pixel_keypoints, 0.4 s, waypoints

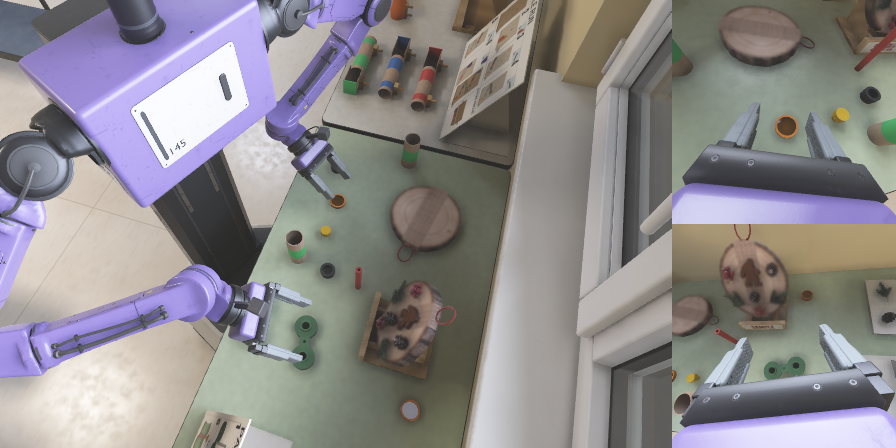R -70 194 856, 77 40 49, -13 87 -48, 94. L 3 -100 1178, 64 70 33, -59 71 -39, 65. Base. Camera 1041, -2 -49 -87

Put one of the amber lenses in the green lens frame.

R405625500 L469403521489473519509440518 B500500500
